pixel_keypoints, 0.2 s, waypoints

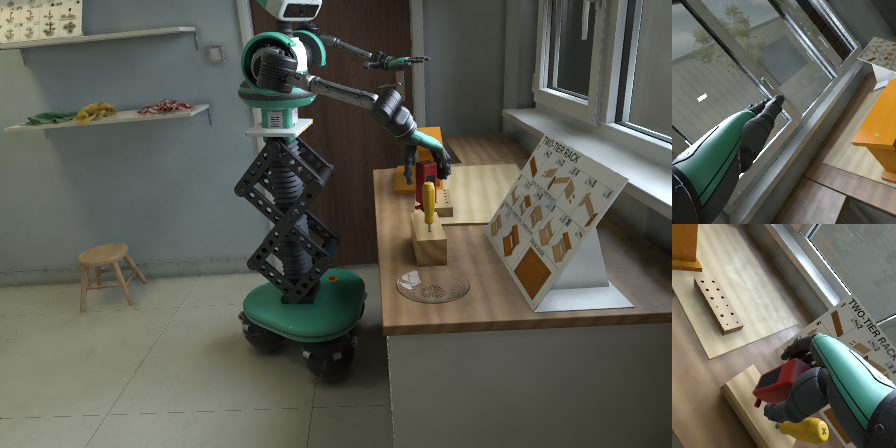R 227 -122 1281, 9 93 36, 93 -21 31, 69, tips 15 5 124, 21 88 126, 4 89 126, -13 90 121, -28 91 109. L 319 -595 2060, 54 83 -12, -46 42 78, 29, tips 55 -104 74, 27 -144 97, 4 -153 102, -18 -145 97, -40 -123 85. Base. Camera 1291, -9 -93 -36

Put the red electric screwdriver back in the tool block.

R586376508574448510600439507t500500500i500500500m500500500r500500500l500500500 L559251500573289498578280502t500500500i500500500m500500500r500500501l500501501 B500500500
